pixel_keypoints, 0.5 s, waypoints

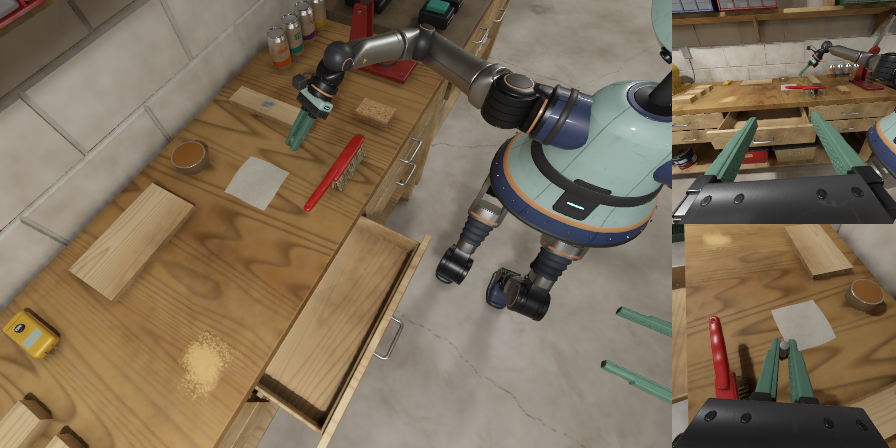R -111 -204 858, -51 72 46, -60 -69 41, 11. L 432 177 514, -82 -37 43, 53 -78 33, 80. Camera 1664, -6 -46 -88

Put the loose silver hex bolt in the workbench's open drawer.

R505407382479473394474463392 L872739500
